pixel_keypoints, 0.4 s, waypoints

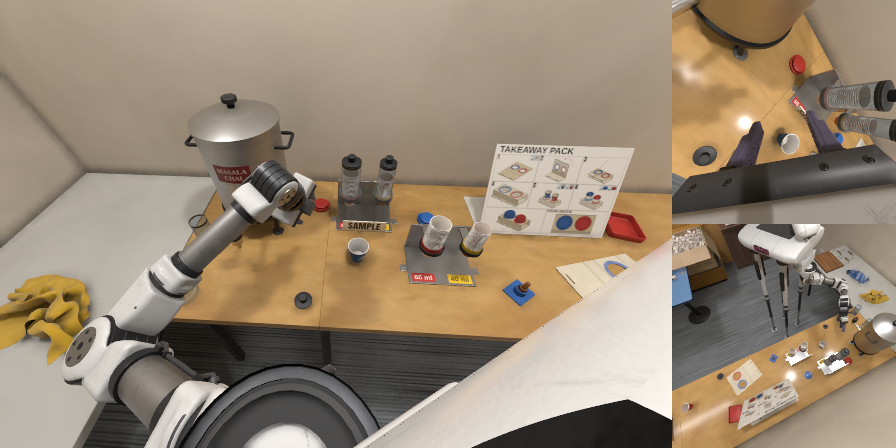R -81 -39 685, 12 15 98, 47 -88 7, 60. Base. Camera 709, 0 -67 -74

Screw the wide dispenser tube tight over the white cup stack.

R418446429429504420436446455
